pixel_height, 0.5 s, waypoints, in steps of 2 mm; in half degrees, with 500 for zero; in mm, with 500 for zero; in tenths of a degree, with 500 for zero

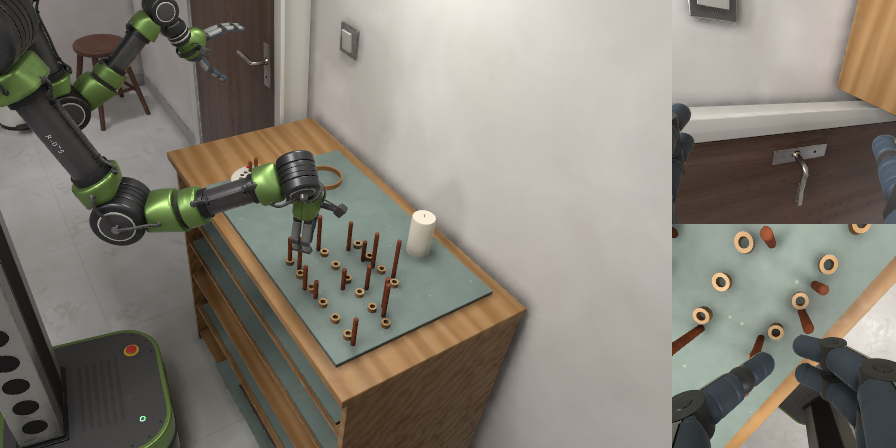R -11 832 957, 0 100 0, -28 0 -96, 14, tips 0 -16 145, 12 15 147, -12 15 146. L -255 664 1553, 77 38 52, -31 93 -21, 126, tips 0 75 145, 12 -74 147, -12 -74 147. Base. Camera 1825, 4 63 78, 100 -6 0

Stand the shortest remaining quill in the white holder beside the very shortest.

R314274472500500500501t500501500i500500500m500500500 L229052581500500500500
